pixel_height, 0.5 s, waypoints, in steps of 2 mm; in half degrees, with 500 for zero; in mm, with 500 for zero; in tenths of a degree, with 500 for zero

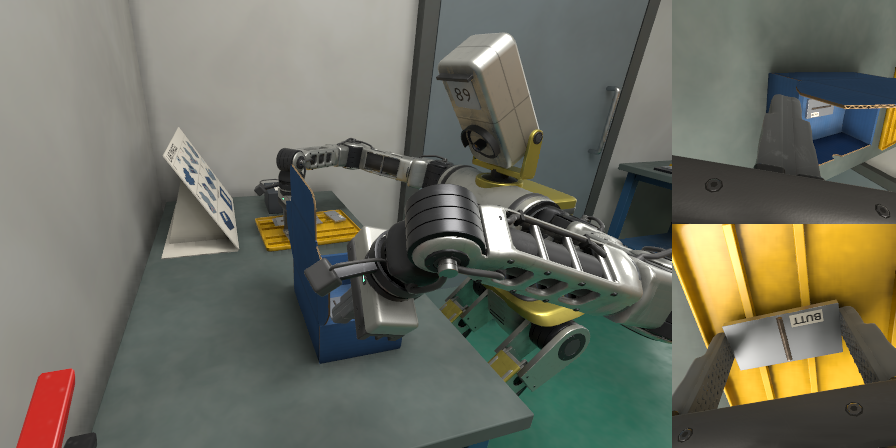R -112 447 978, 0 100 0, -41 0 91, 79. L 16 291 395, -37 79 49, -10 -56 82, 0. Base. Camera 1269, 1 39 92, 100 -3 0

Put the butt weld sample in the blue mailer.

R296215443500501500496 B500500500
